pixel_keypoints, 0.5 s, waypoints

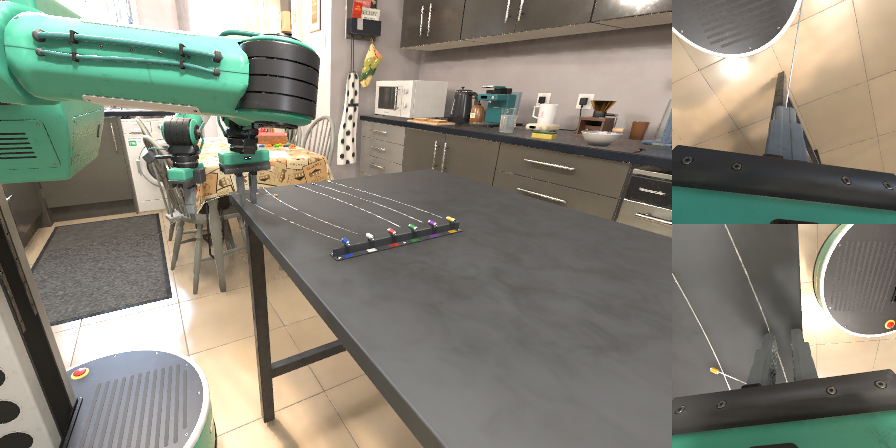R -219 -62 849, -1 93 37, -84 19 -51, 16. L -403 -42 955, -2 93 36, 9 -36 93, 0. Camera 1124, 2 -93 -37

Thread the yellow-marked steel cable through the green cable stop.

R409385495420456495406459495 L350405493356467495352471495
